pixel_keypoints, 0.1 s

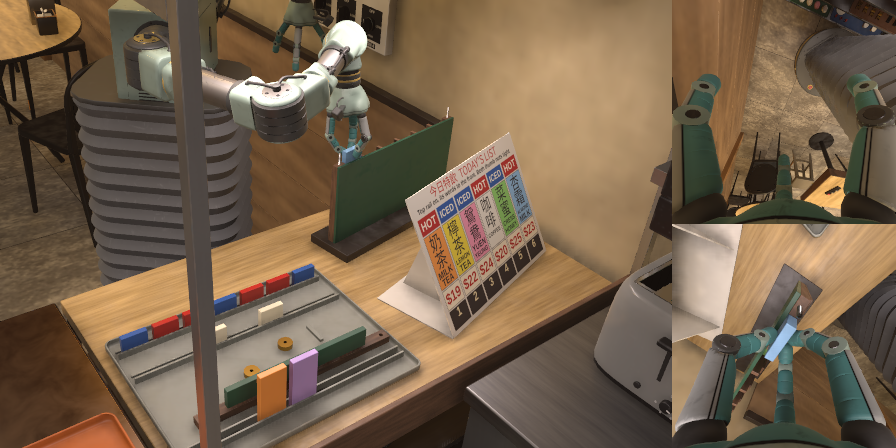R 32 -163 1610, 6 89 46, -71 -28 64, 11, tips 0 -17 146, 10 7 145, -8 7 145. L -98 -456 1967, -5 84 54, -9 53 -84, 142, tips 0 82 147, 71 -41 147, -71 -41 147. Base. Camera 974, 5 -84 -54

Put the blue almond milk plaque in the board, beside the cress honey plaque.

R511315502516394505510391500t500506498i498497499m502496498 L464182500 B500500500
